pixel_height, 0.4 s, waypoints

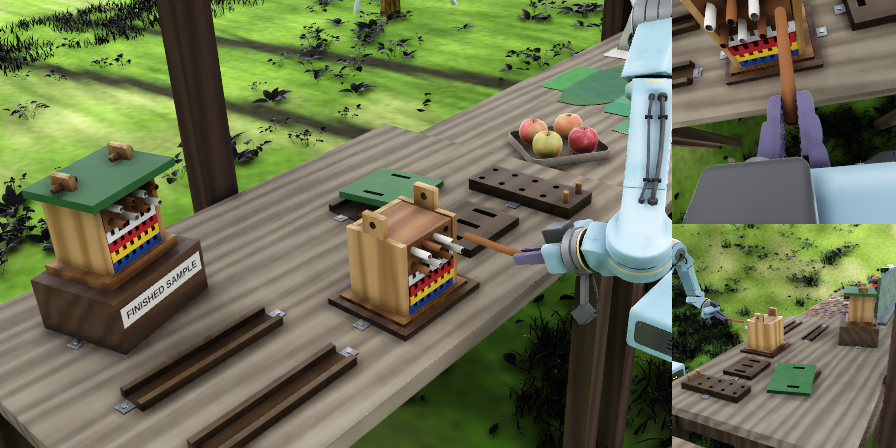R 238 634 1037, -64 43 63, 70 0 71, 11. Base. Camera 771, -4 47 88, 100 8 0

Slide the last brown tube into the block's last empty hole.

R505251135500499500497 B500500500
